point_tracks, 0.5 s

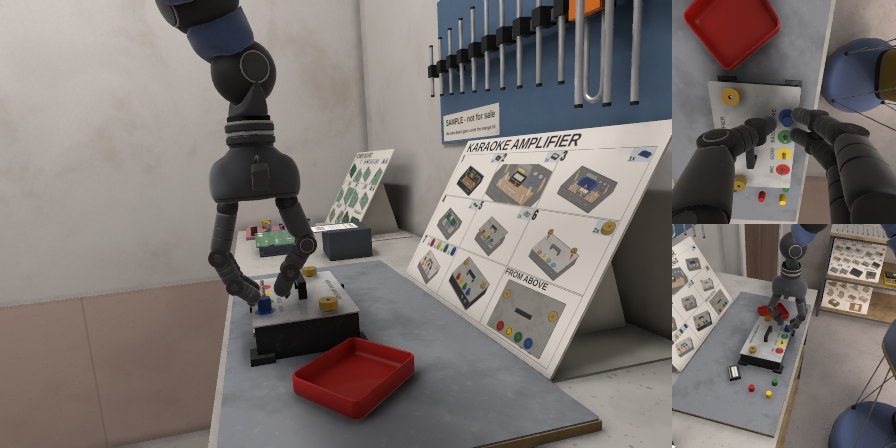R -91 78 541, 7 98 16, -97 11 -20, 17, tips 0 -21 177, 15 19 178, -15 19 178. Base. Camera 252, -7 -98 -16
0: (255.4, 190.9, 0.522)
1: (279.4, 280.6, 0.545)
2: (250.6, 284.5, 0.538)
3: (0.000, -0.021, 0.177)
4: (0.015, 0.019, 0.178)
5: (-0.015, 0.019, 0.178)
base: (0.000, 0.000, 0.000)

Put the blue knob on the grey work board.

0: (256.6, 200.5, 0.524)
1: (274.8, 290.3, 0.545)
2: (257.6, 292.7, 0.541)
3: (0.000, -0.012, 0.176)
4: (0.015, 0.012, 0.178)
5: (-0.015, 0.012, 0.178)
